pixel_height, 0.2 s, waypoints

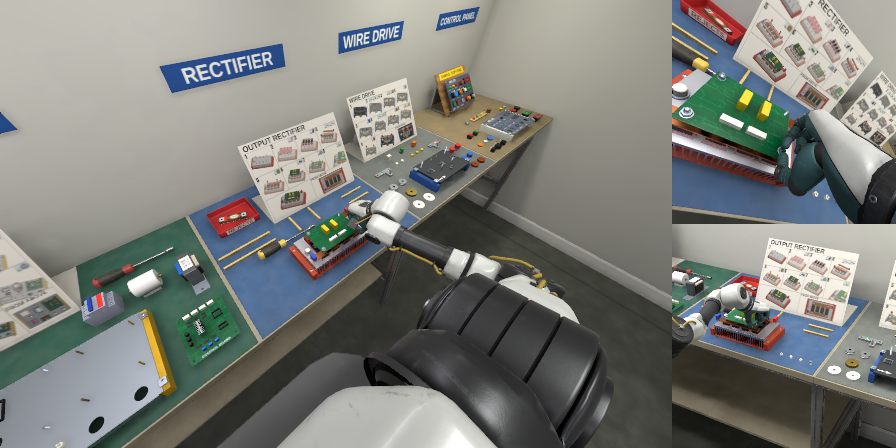R 64 615 538, -4 100 7, -51 -9 86, 1, tips 17 35 106, 18 56 108, 6 45 65, -10 42 58, -21 41 52. Base. Head -40 48. Camera 699, 0 74 67, 100 0 0

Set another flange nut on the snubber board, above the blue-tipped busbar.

R355227083500548500499t501504498i501494496m500500500r500501499l500500500 B500500500
